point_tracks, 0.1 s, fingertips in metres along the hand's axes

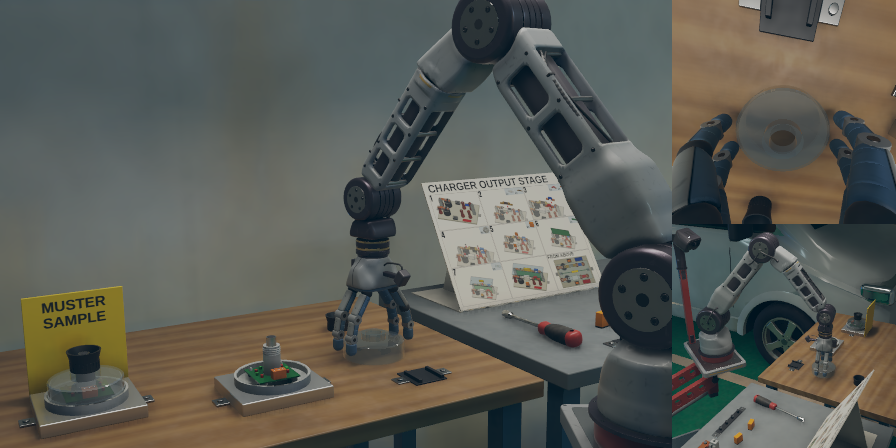R 67 202 1361, 1 99 16, -79 11 -60, 115, tips 18 -67 148, 18 64 149, -18 64 149, -18 -65 149. Base. Camera 455, -2 -99 -16
0: (371.9, 270.2, 1.341)
1: (400.2, 328.2, 1.402)
2: (342.9, 343.5, 1.320)
3 thumb: (0.018, -0.067, 0.148)
4 index: (0.018, 0.064, 0.149)
5 middle: (-0.018, 0.064, 0.149)
6 ring: (-0.018, -0.065, 0.149)
base: (0.000, 0.000, 0.000)

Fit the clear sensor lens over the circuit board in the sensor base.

0: (372.3, 273.1, 1.342)
1: (394.3, 332.6, 1.394)
2: (350.0, 344.5, 1.331)
3 thumb: (0.018, -0.060, 0.149)
4 index: (0.018, 0.053, 0.149)
5 middle: (-0.018, 0.054, 0.149)
6 ring: (-0.018, -0.054, 0.149)
